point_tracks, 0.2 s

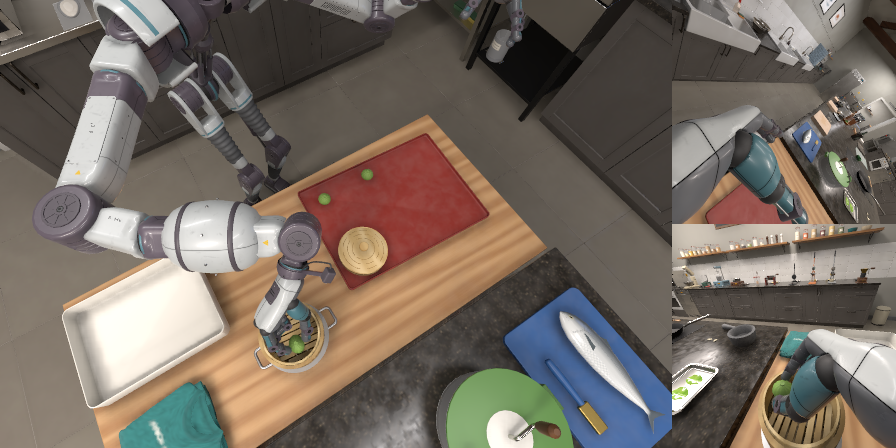R -91 260 737, 29 77 56, -84 49 -24, 15, tips 22 34 153, 23 82 154, 9 56 79. L 380 -488 814, -28 96 -5, -94 -29 -20, 119, tips 21 14 152, 30 -130 154, 6 -130 154. Base. Camera 996, 0 -38 -92
0: (272.4, 306.3, 0.670)
1: (300.9, 336.2, 0.741)
2: (287.3, 345.2, 0.733)
3: (0.022, 0.034, 0.153)
4: (0.023, 0.082, 0.154)
5: (0.009, 0.056, 0.079)
10: (502.7, -21.4, 0.821)
11: (465.8, 11.9, 0.800)
12: (513.8, 35.0, 0.828)
13: (0.021, 0.014, 0.152)
14: (0.030, -0.130, 0.154)
15: (0.006, -0.130, 0.154)
base: (0.000, 0.000, 0.000)

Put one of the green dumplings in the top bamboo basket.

0: (274.5, 308.4, 0.690)
1: (299.2, 339.1, 0.760)
2: (291.6, 344.2, 0.755)
3: (0.023, 0.041, 0.152)
4: (0.024, 0.075, 0.153)
10: (502.8, -20.9, 0.821)
11: (465.9, 12.4, 0.800)
12: (513.9, 35.5, 0.828)
13: (0.021, 0.013, 0.152)
